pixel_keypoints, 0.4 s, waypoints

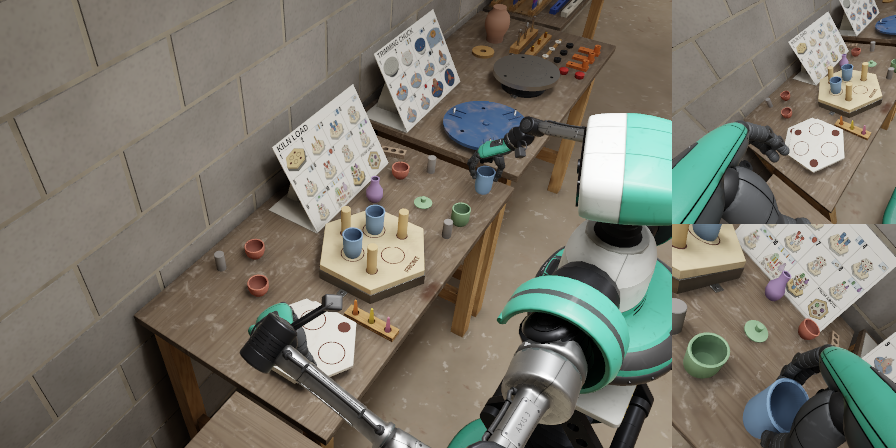R 460 -149 1912, 1 73 69, -94 -23 25, 46, tips 15 16 124, 24 77 125, 6 77 125, -10 42 57, -22 41 52. L -59 204 1049, 33 59 74, 42 61 -67, 70, tips 15 -4 125, 24 -89 126, 6 -89 125, -10 -40 66, -21 -39 59. Base. Camera 1322, -1 -73 -68

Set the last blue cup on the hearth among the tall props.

R651393443654446446636440444t501514498i499493499m500492498r500501499l500500500 L437627499476710498454648501t500500500i500500500m500499500r500500500l501500499 B500500500
